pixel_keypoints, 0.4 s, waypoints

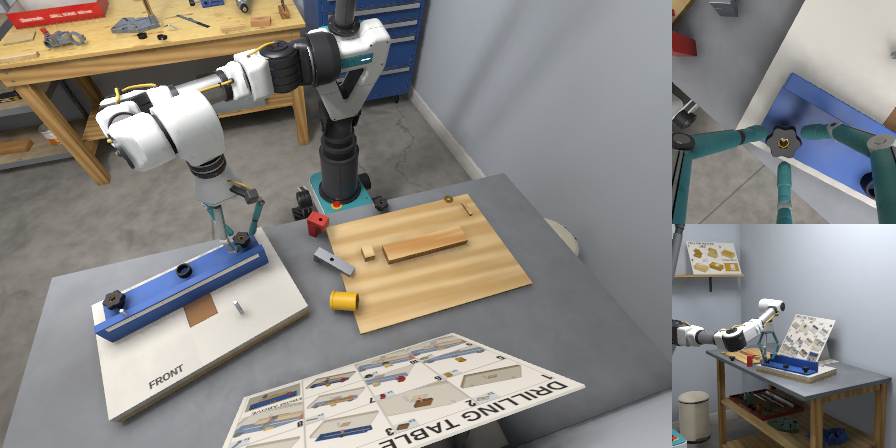R -213 27 705, 2 61 79, -85 42 -31, 41, tips 0 -27 199, 23 14 199, -23 14 200. Base. Camera 654, -2 -61 -79

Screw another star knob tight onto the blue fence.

R389465507408505515400533497t500505500i496498500m504497500
